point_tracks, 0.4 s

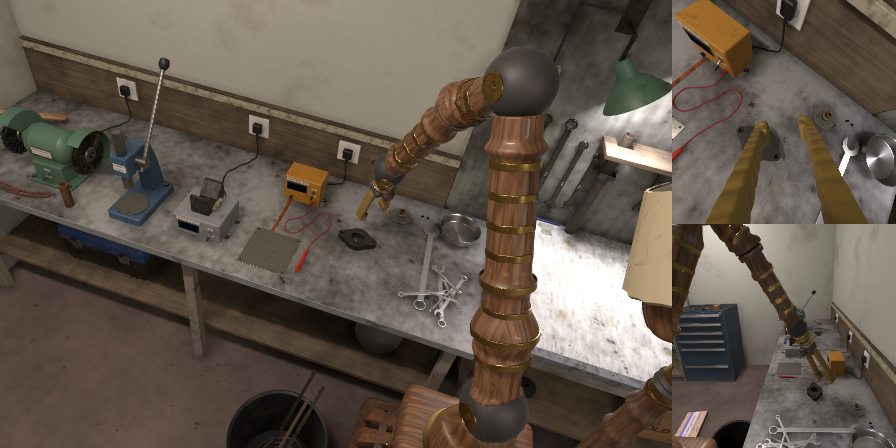R 126 -50 1674, -8 32 94, 90 -39 21, 60. Camera 1227, 12 -71 -69
0: (377.4, 195.2, 1.560)
1: (361.4, 212.9, 1.665)
2: (382.0, 204.0, 1.682)

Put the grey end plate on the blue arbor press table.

0: (389.2, 193.6, 1.596)
1: (373.0, 207.6, 1.707)
2: (395.4, 204.6, 1.713)
